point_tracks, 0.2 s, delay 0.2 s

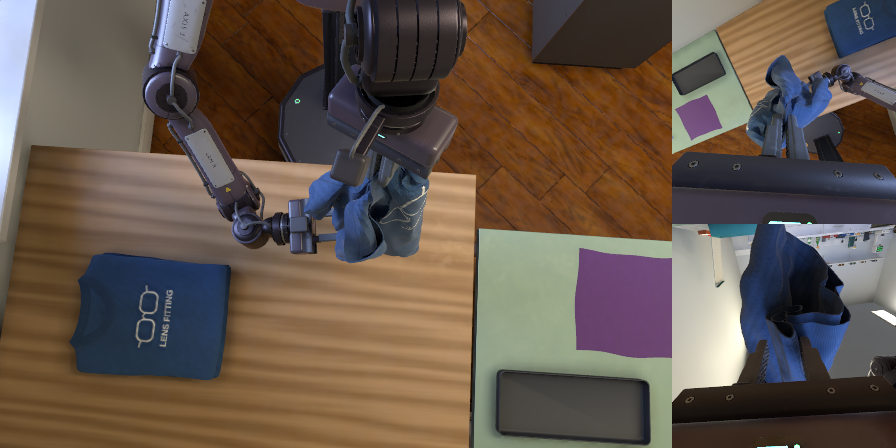R 26 -1 1032, 98 -8 -16, -5 -99 14, 36. L 49 -58 557, -2 39 92, -84 -51 20, 5. Base. Camera 2074, 1 -14 -99
0: (290.8, 227.0, 1.051)
1: (348.6, 236.2, 1.028)
2: (347.1, 209.1, 1.036)
10: (392.3, 104.8, 0.446)
11: (369.6, 165.1, 0.559)
12: (388.7, 175.9, 0.554)
base: (0.000, 0.000, 0.000)

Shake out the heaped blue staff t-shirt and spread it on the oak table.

0: (290.7, 226.6, 1.051)
1: (348.0, 227.1, 1.031)
2: (347.4, 217.4, 1.034)
10: (392.0, 104.3, 0.446)
11: (369.5, 164.9, 0.559)
12: (388.4, 175.6, 0.554)
